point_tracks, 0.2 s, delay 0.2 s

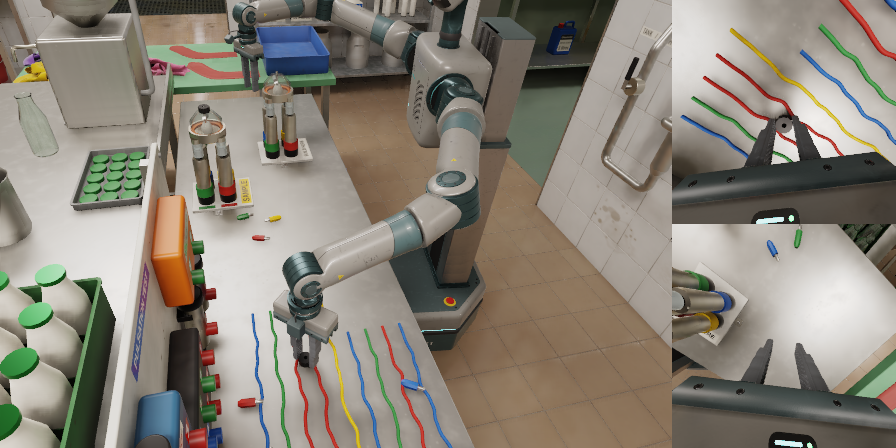R -326 -534 1744, -3 77 64, -69 -48 54, 41. L -67 295 1002, -3 77 64, 87 34 -37, 31. Base. Camera 888, 4 -77 -64
0: (247.8, 53.6, 1.668)
1: (255.2, 87.5, 1.728)
2: (246.0, 82.5, 1.761)
10: (304.4, 321.5, 0.926)
11: (314.7, 360.8, 0.993)
12: (295.4, 350.5, 1.012)
base: (0.000, 0.000, 0.000)

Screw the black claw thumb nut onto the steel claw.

0: (247.9, 53.6, 1.668)
1: (255.3, 87.4, 1.728)
2: (246.1, 82.5, 1.761)
10: (302.1, 284.7, 0.913)
11: (311.5, 326.4, 0.981)
12: (294.3, 317.7, 0.998)
